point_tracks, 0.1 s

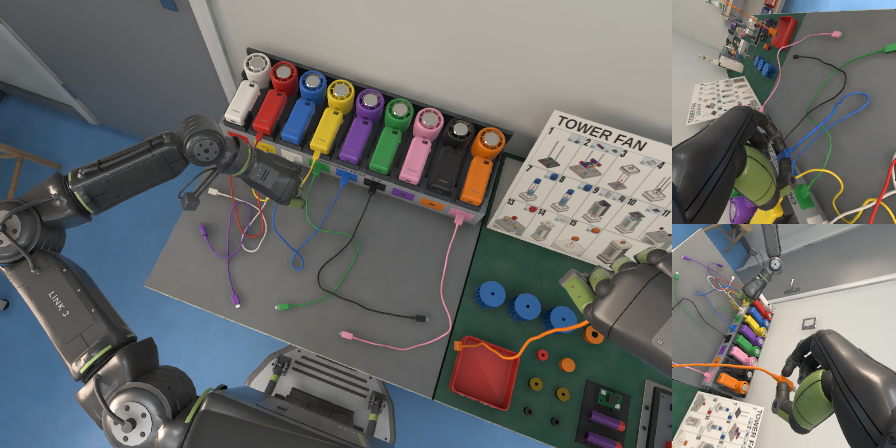R 254 64 408, 28 -16 95, -84 -51 16, 1, tips 17 35 107, 18 58 108, 7 45 63, -10 43 56, -22 42 51. L -93 -66 865, 21 0 98, -84 -52 17, 2, tips 18 -35 106, 19 -59 107, 6 -45 63, -10 -43 56, -22 -42 51. Base. Camera 951, 1 -32 -95
0: (663.2, 346.6, 0.294)
1: (618.0, 297.3, 0.406)
2: (596.4, 285.0, 0.409)
3: (0.017, 0.035, 0.107)
4: (0.018, 0.058, 0.108)
5: (0.007, 0.045, 0.063)
6: (-0.010, 0.043, 0.056)
7: (-0.022, 0.042, 0.051)
10: (266.5, 185.0, 0.747)
11: (283.8, 187.1, 0.866)
12: (292.7, 192.6, 0.863)
13: (0.018, -0.035, 0.106)
14: (0.019, -0.059, 0.107)
15: (0.006, -0.045, 0.063)
16: (-0.010, -0.043, 0.056)
17: (-0.022, -0.042, 0.051)
base: (0.000, 0.000, 0.000)

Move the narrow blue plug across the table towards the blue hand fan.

0: (663.3, 347.2, 0.293)
1: (617.5, 297.4, 0.405)
2: (596.8, 285.5, 0.408)
3: (0.018, 0.046, 0.101)
4: (0.021, 0.045, 0.099)
5: (0.007, 0.044, 0.063)
7: (-0.021, 0.041, 0.052)
10: (257.4, 173.7, 0.777)
11: (273.7, 176.9, 0.896)
12: (282.2, 180.8, 0.893)
13: (0.018, -0.038, 0.105)
14: (0.019, -0.056, 0.105)
15: (0.006, -0.045, 0.064)
